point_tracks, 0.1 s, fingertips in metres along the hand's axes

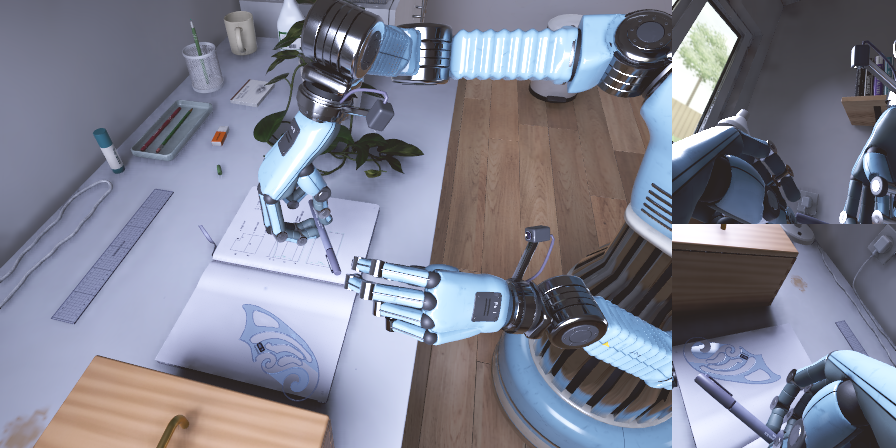R -29 -2 610, 49 53 69, -82 54 17, 5, tips 16 75 126, 25 96 127, 6 96 127, -10 64 58, -22 63 51. L 45 59 537, -75 -14 65, 65 4 76, 27, tips 15 -67 128, 26 -110 127, 7 -111 127, -9 -63 71, -20 -61 62. Camera 1317, -4 -69 -73
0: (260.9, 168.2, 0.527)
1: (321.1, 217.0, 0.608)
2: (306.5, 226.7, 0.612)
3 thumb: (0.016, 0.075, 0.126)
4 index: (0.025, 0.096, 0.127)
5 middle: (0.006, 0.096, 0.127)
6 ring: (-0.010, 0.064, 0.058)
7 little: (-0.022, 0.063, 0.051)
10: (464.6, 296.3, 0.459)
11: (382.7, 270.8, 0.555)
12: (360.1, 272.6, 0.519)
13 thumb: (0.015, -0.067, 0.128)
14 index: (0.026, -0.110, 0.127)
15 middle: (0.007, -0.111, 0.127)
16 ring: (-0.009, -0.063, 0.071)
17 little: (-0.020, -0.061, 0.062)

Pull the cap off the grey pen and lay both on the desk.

0: (257.6, 162.5, 0.527)
1: (316.6, 214.6, 0.606)
2: (304.5, 221.6, 0.611)
3 thumb: (0.017, 0.089, 0.120)
4 index: (0.024, 0.088, 0.124)
5 middle: (0.006, 0.089, 0.124)
6 ring: (-0.010, 0.065, 0.058)
7 little: (-0.021, 0.063, 0.051)
10: (460.2, 275.6, 0.461)
11: (376.8, 267.4, 0.555)
12: (355.2, 265.2, 0.520)
13 thumb: (0.016, -0.068, 0.126)
16 ring: (-0.009, -0.063, 0.072)
17 little: (-0.020, -0.061, 0.063)
